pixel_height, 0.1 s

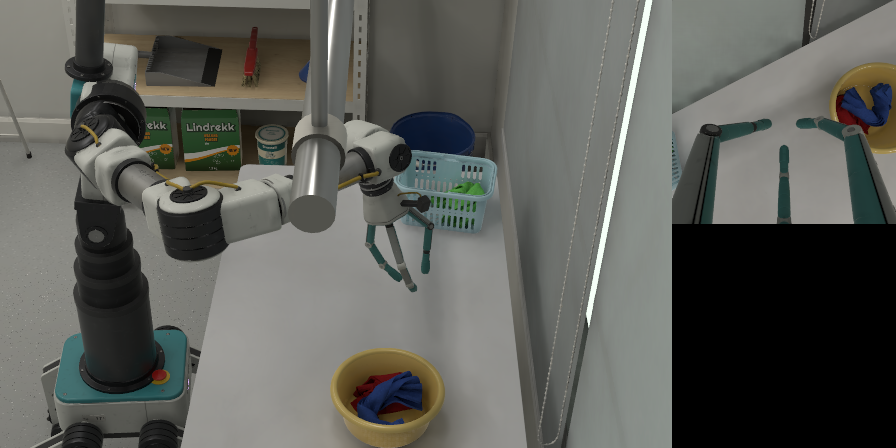R 145 1311 1559, 33 94 -7, -82 25 -52, 43, tips 0 -28 199, 24 14 199, -24 14 199. Base. Camera 1475, 0 61 79, 100 0 0

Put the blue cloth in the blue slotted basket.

R402302162496499503501t500500500i500500500m500500500 B500500500
